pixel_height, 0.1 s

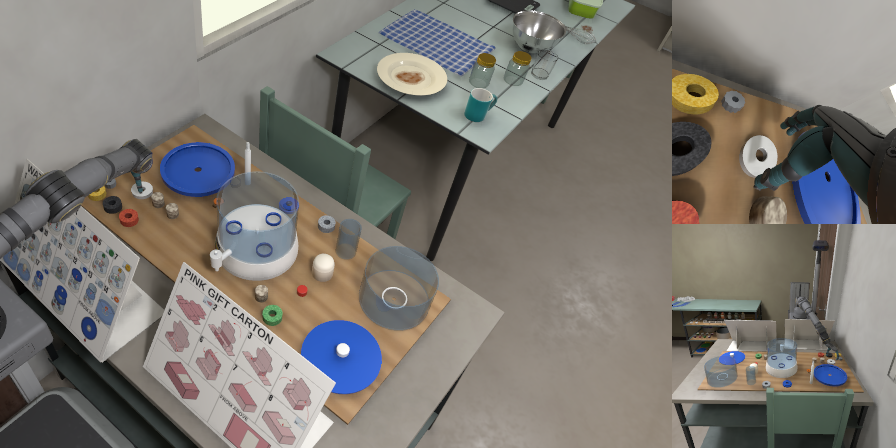R -416 1254 1209, 0 100 0, -20 0 98, 71, tips 13 -3 105, 20 82 106, 6 81 106. Base. Camera 1317, 9 75 66, 99 -11 0

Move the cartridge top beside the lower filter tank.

R139178060t500501500i500500500m500500500 B500500500
